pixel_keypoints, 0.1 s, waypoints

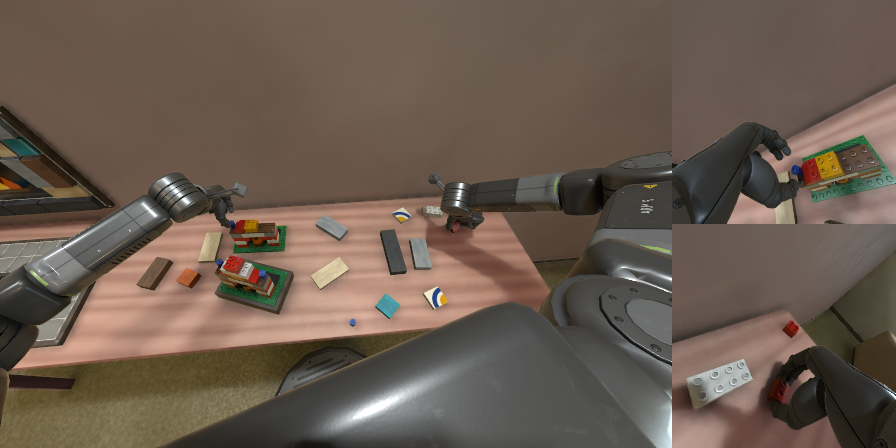R 393 4 796, 0 58 81, 91 -34 24, 26, tips 15 26 124, 24 67 125, 6 67 125, -10 43 56, -22 41 51. L -298 -21 660, 0 58 82, 25 79 -56, 36, tips 15 -22 124, 23 -72 126, 6 -73 125, -10 -40 66, -21 -39 59. Base. Head -20 54. Camera 662, 0 -59 -81

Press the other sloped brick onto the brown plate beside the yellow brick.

R633458477612498481620493477t502520494i499492498m500490496r500499500l501499501 L375439493394496497394476491t501494499i500504499m500503499r500500499l500500500 B500500500 E501499
